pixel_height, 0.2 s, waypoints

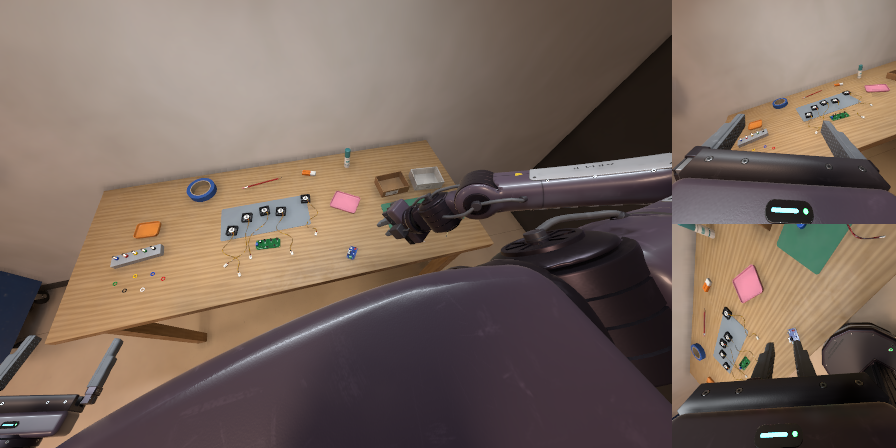R 145 564 325, -33 88 33, 70 47 -55, 26. L -467 455 20, -5 20 98, 95 32 -1, 110. Camera 756, 0 86 52, 100 0 0

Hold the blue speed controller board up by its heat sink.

R378229180490515498500 L073345301500500500500
